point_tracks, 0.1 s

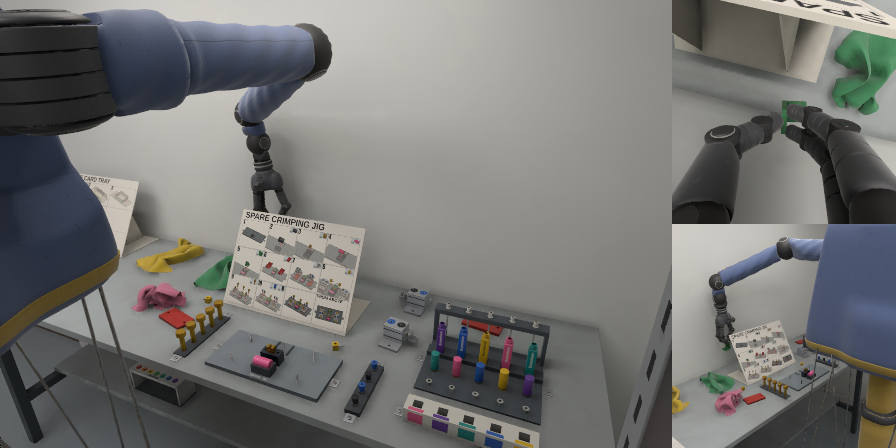R -206 -13 1468, 15 93 33, -95 4 32, 2, tips 0 -12 176, 15 12 178, -15 12 178. Base. Camera 1543, -3 -92 -38
0: (266.8, 185.1, 1.428)
1: (276.8, 219.2, 1.465)
2: (271.0, 219.4, 1.472)
3: (0.000, -0.012, 0.176)
4: (0.015, 0.012, 0.178)
5: (-0.015, 0.012, 0.178)
base: (0.000, 0.000, 0.000)

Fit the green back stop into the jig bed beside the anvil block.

0: (266.9, 167.9, 1.383)
1: (277.0, 203.8, 1.416)
2: (272.0, 203.9, 1.425)
3: (0.000, 0.001, 0.170)
4: (0.015, 0.000, 0.174)
5: (-0.015, 0.002, 0.173)
